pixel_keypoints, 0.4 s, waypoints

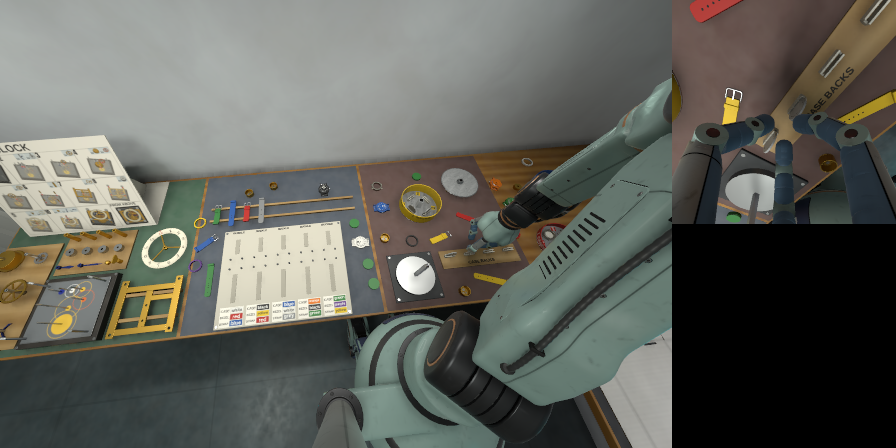R 424 57 682, 0 45 89, 20 88 -44, 22, tips 0 -19 146, 16 9 146, -16 9 146. Base. Head -6 63. Camera 1510, 0 -46 -89

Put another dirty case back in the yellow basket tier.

R666510509638527505643543510t500500500i500500500 B500500500
